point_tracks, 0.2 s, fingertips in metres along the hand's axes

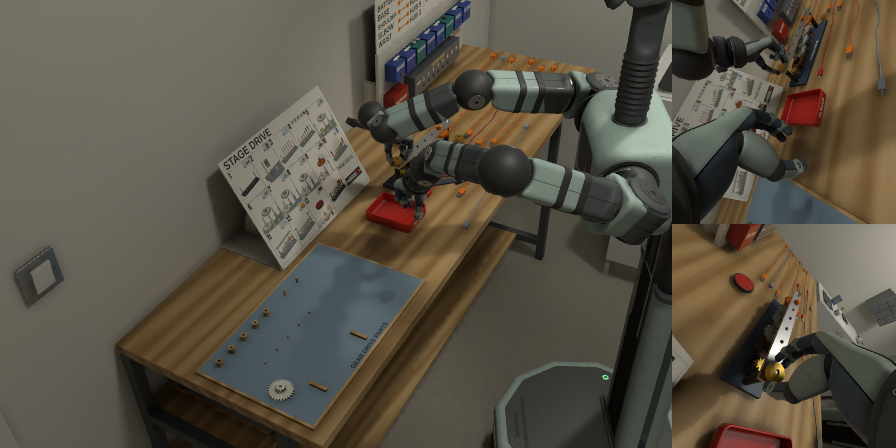R 163 -173 1995, 6 78 62, 75 -44 49, 29, tips 12 18 104, 20 60 105, 5 60 105, -8 34 55. L 177 -34 1756, 6 79 61, 36 56 -75, 36, tips 13 -15 104, 20 -63 105, 6 -64 105, -9 -34 56. Base. Camera 1203, -7 -79 -62
0: (396.3, 118.0, 1.921)
1: (390.0, 161.3, 1.983)
2: (403.3, 153.8, 2.007)
3 thumb: (0.012, 0.018, 0.104)
4 index: (0.020, 0.060, 0.105)
5 middle: (0.005, 0.060, 0.105)
6 ring: (-0.008, 0.034, 0.055)
10: (411.0, 165.5, 1.682)
11: (416.4, 215.2, 1.735)
12: (405.9, 202.1, 1.777)
13 thumb: (0.013, -0.015, 0.104)
14 index: (0.020, -0.063, 0.105)
15 middle: (0.006, -0.064, 0.105)
16 ring: (-0.009, -0.034, 0.056)
base: (0.000, 0.000, 0.000)

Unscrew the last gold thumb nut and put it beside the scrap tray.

0: (396.6, 117.9, 1.919)
1: (388.6, 159.6, 1.988)
2: (405.9, 155.4, 1.999)
10: (411.3, 165.5, 1.682)
11: (416.6, 215.2, 1.735)
12: (406.2, 202.0, 1.777)
14 index: (0.020, -0.064, 0.105)
15 middle: (0.006, -0.063, 0.105)
16 ring: (-0.009, -0.034, 0.055)
